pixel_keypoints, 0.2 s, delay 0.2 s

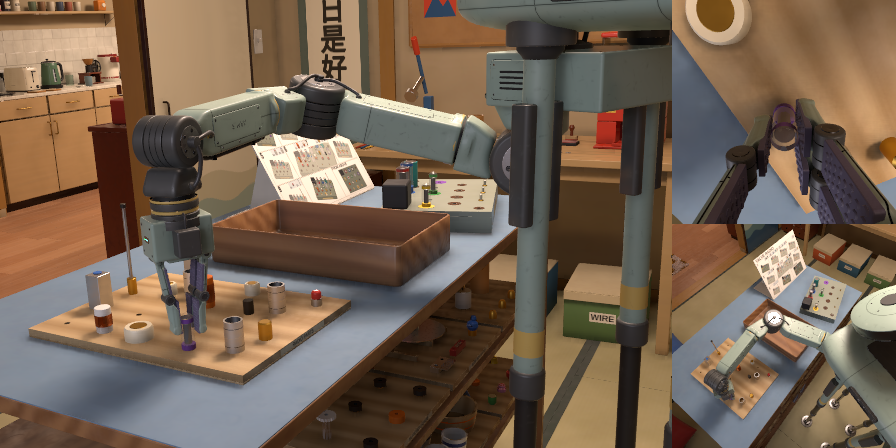R -207 130 1051, 4 97 25, 86 -16 49, 17. Base. Camera 439, -4 -97 -25

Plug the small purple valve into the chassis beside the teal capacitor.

R345472500346601504360596496 B500500500
